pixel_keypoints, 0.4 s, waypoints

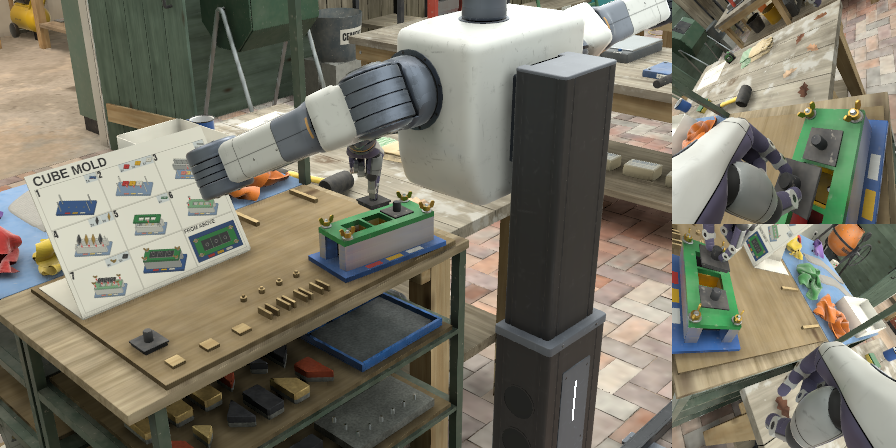R 312 -191 1996, 4 91 41, -99 -1 12, 11, tips 15 29 125, 15 66 126, 7 44 74, -10 40 66, -21 39 60. L 81 -69 1844, 4 91 40, -16 40 -90, 6, tips 15 -31 124, 16 -59 125, 6 -45 62, -10 -42 56, -22 -42 51. Base. Camera 861, -4 -91 -41

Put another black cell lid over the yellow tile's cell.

R634301500t500499500i500500500m500500499r500500500l500500500 L538390509539470511540465507t501489497i501510497m500500500r500500500l500500500 B500500500
